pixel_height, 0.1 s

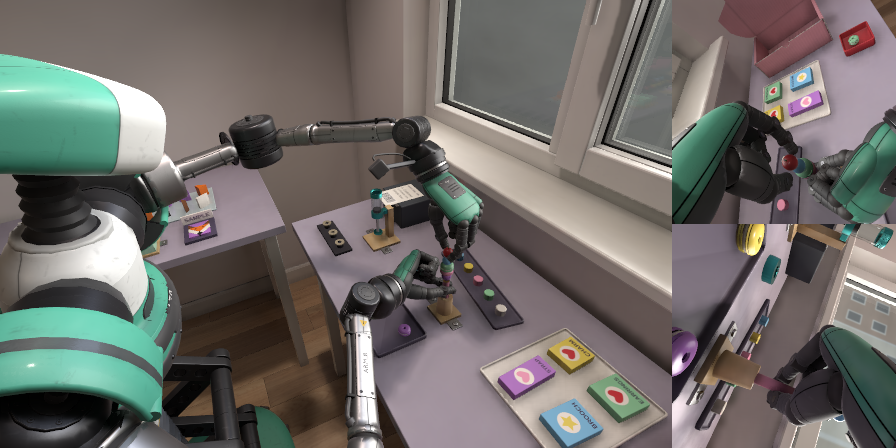R 164 522 503, 94 34 3, -3 -1 100, 0, tips 17 35 124, 19 51 126, 7 45 63, -10 43 56, -22 42 51. L 159 429 498, 0 100 0, -63 0 78, 5, tips 5 -32 124, 25 -61 125, 6 -44 70, -10 -41 62, -21 -40 56. Base. Camera 603, -6 57 82, 99 11 0

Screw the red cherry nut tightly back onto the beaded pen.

R446284079500500500500t502518493i502482492m500499501r500499500l501500500 L448249173500500500505t510504500i490498500m500500499r500500500l500500500 B500500500
